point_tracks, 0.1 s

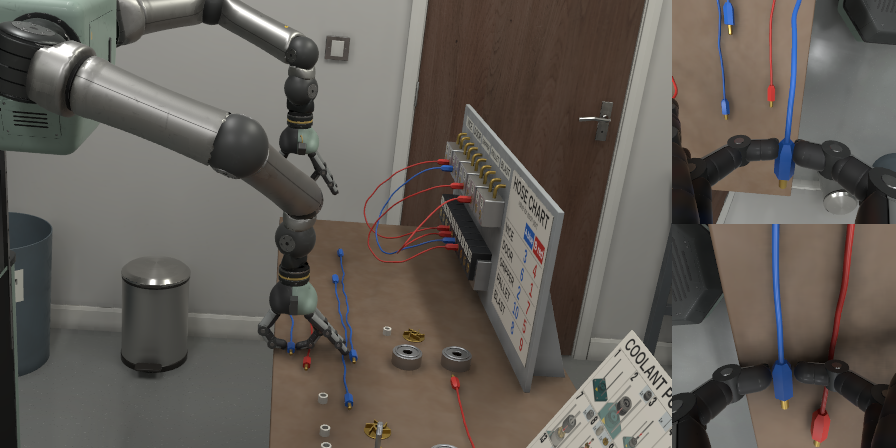R -87 246 1700, -5 94 33, 100 3 7, 16, tips 0 -18 127, 23 99 132, 0 15 130, -23 103 129. L -91 -89 2043, -5 93 36, -100 -4 -5, 7, tips 0 15 127, 23 -88 141, 0 -10 130, -23 -87 141. Base. Camera 818, 9 -94 -34
0: (292.5, 292.2, 1.660)
1: (281.4, 348.2, 1.698)
2: (299.7, 348.5, 1.701)
3: (0.000, -0.018, 0.127)
4: (0.023, 0.099, 0.132)
5: (0.000, 0.015, 0.130)
6: (-0.023, 0.103, 0.129)
10: (298.3, 135.8, 1.999)
11: (290.7, 184.9, 2.042)
12: (302.1, 185.4, 2.043)
13: (0.000, 0.015, 0.127)
14: (0.023, -0.088, 0.141)
15: (0.000, -0.010, 0.130)
16: (-0.023, -0.087, 0.141)
base: (0.000, 0.000, 0.000)

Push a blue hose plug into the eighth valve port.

0: (292.4, 293.8, 1.661)
1: (282.7, 349.8, 1.699)
2: (298.5, 349.9, 1.701)
3: (0.000, -0.017, 0.129)
4: (0.023, 0.103, 0.129)
5: (0.000, 0.011, 0.131)
6: (-0.023, 0.102, 0.130)
10: (298.4, 135.8, 1.999)
11: (292.2, 184.9, 2.042)
12: (300.7, 185.2, 2.043)
13: (0.000, 0.000, 0.120)
15: (0.000, 0.016, 0.110)
16: (-0.023, -0.087, 0.142)
